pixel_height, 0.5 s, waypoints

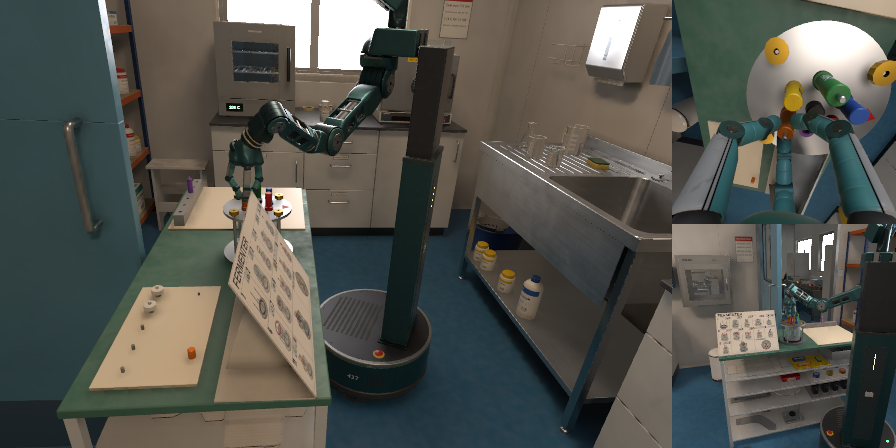R -237 454 1125, -9 100 -2, 97 8 -24, 13, tips 0 -12 151, 14 8 151, -13 7 151. Base. Camera 655, 2 43 90, 100 -5 0

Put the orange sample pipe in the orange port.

R243194201500500500508t500495501i504502501m496503501 B500500500
